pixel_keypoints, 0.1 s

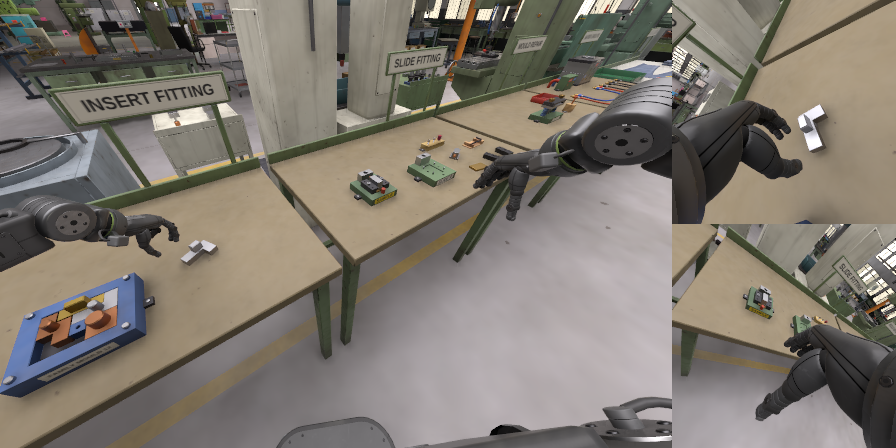R 308 -50 436, 0 72 70, -12 -69 71, 81, tips 13 -10 103, 18 89 104, 3 90 105, -11 90 102, -24 88 86. L -426 53 559, 0 72 70, -22 68 -70, 38, tips 13 -14 104, 20 -64 105, 5 -64 105, -8 -34 55, -18 -33 49. Base. Camera 507, 0 -72 -70

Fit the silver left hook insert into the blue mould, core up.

R693370500673486500641439500 L324469561341532561356513545t500500500i500501500m500500500r500500500l501500500 B500500500
